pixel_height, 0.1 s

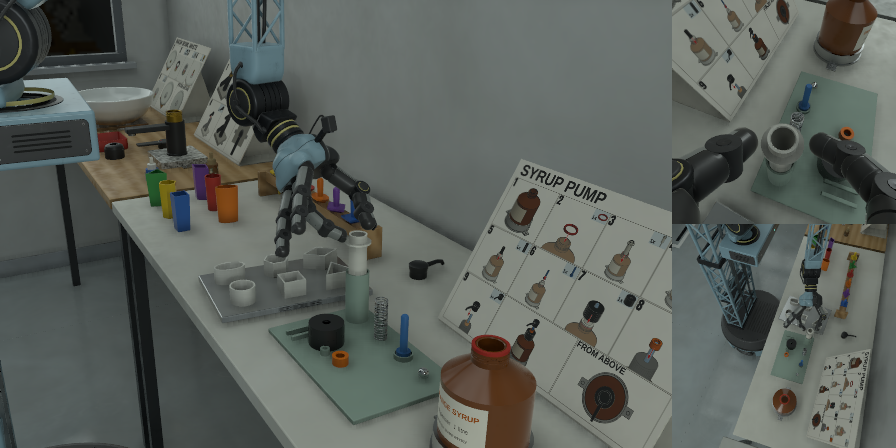R 25 402 1058, 57 61 -54, -69 0 -73, 44, tips 0 -35 176, 30 125 157, 0 33 178, -30 124 157. Camera 576, 0 36 93, 100 0 0

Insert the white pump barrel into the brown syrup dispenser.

R353227169500500500500t500500500i500500500m500500499r500500500
